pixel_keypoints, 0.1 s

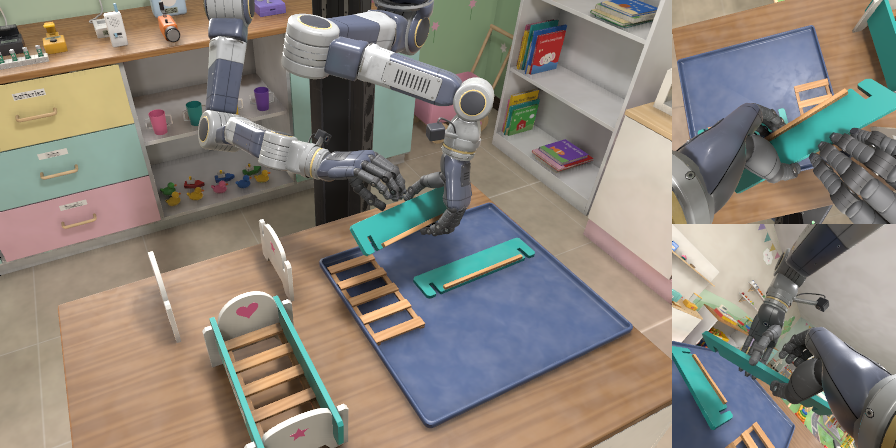R 100 -51 1028, 67 73 11, 59 -45 -67, 38, tips 15 20 124, 21 74 125, 4 73 126, -12 74 121, -27 76 109. L 160 -21 1054, -59 44 68, -47 -87 16, 56, tips 15 -11 124, 21 -81 126, 4 -81 125, -13 -81 121, -27 -80 109. Base. Camera 1609, -1 -77 -64

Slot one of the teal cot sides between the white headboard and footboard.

R509388501542471502563447498t500499500i500500500m500500500r500500500l500500500 L628436500574462499589503501t499488499i500506500m499503500r500502500l500501500
